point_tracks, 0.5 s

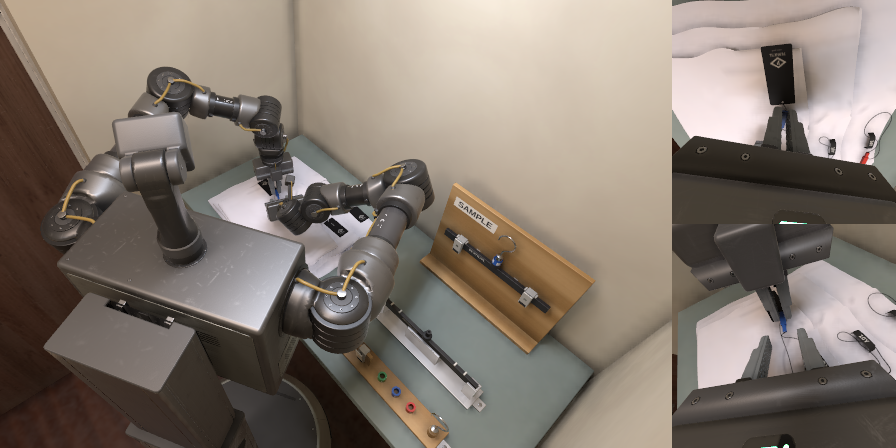R -169 -69 1291, -31 -25 92, 94 -25 25, 37. L -188 -108 1328, -3 64 77, 94 -25 25, 8. Base. Camera 1005, 3 -64 -77
0: (287.2, 208.7, 1.180)
1: (269.9, 202.2, 1.284)
2: (288.2, 197.9, 1.298)
10: (271.5, 158.9, 1.236)
11: (279.1, 187.1, 1.332)
12: (270.4, 189.2, 1.325)
base: (0.000, 0.000, 0.000)

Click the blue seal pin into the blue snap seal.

0: (295.3, 198.7, 1.087)
1: (274.0, 213.7, 1.192)
2: (309.8, 206.9, 1.213)
10: (273.1, 163.4, 1.244)
11: (279.3, 191.3, 1.339)
12: (273.1, 192.8, 1.334)
